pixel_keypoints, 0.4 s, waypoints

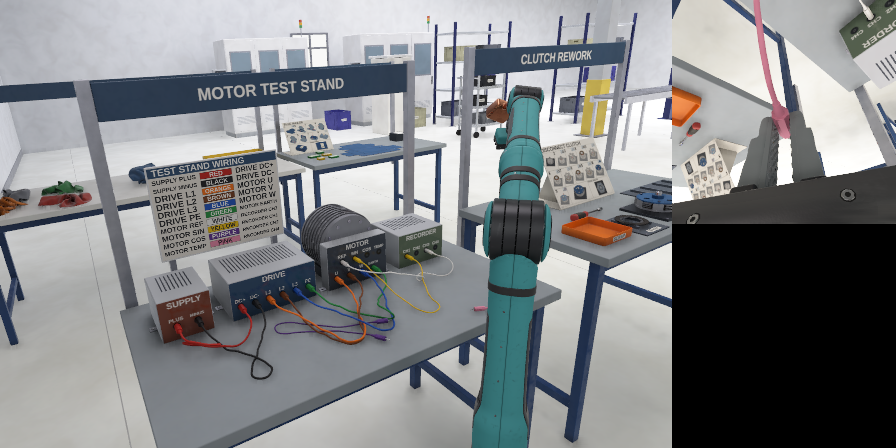R 541 -194 1439, 8 64 76, -100 3 8, 12. Base. Camera 735, -5 -94 -33

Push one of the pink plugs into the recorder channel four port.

R655421569647460566642461562 B500500500
